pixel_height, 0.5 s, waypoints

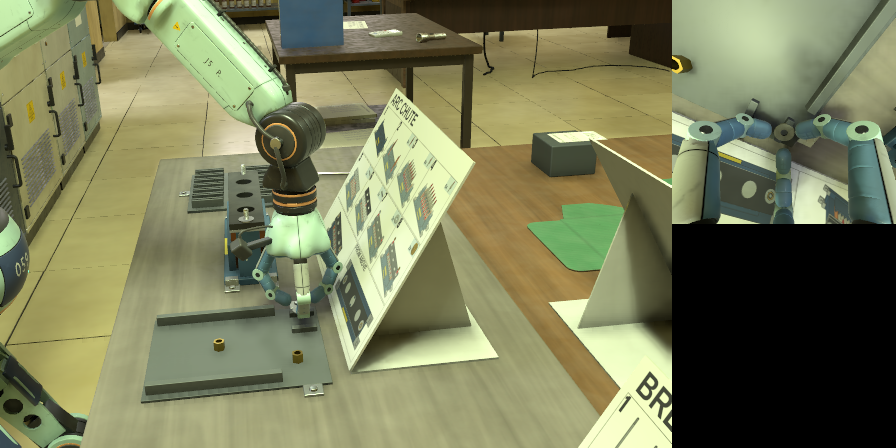R -66 512 969, 0 100 0, -13 0 99, 30, tips 0 -24 133, 20 11 133, -20 11 132. Base. Camera 530, -1 37 93, 100 3 0

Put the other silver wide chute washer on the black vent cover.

R300310011500500500491t500506500i496498500m504498500 B500500500
